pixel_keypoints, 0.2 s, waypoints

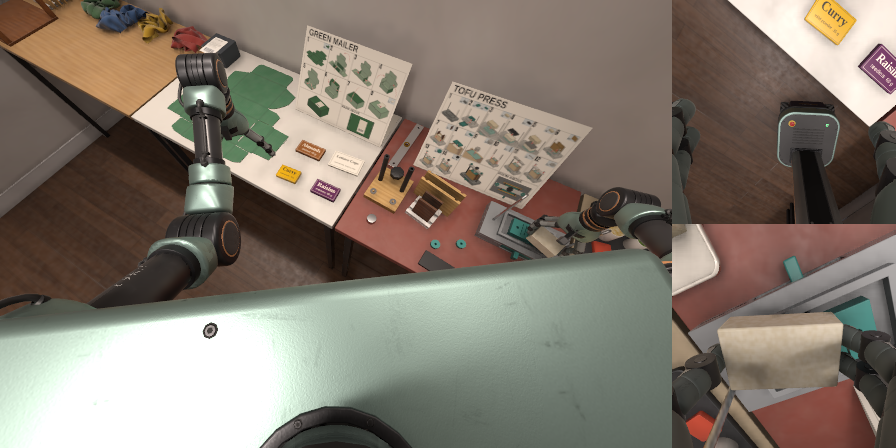R 643 50 771, 3 38 92, -61 -72 32, 79, tips 0 -50 146, 12 46 147, -12 46 147. L -254 -192 699, 0 40 92, 99 -10 4, 126, tips 0 75 145, 12 -74 147, -12 -74 147. Base. Camera 832, 0 -39 -92

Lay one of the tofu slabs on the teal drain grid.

R732479537713513540686494522t500509500i500494500m500493500 L391345501434391500381398501 B500500500
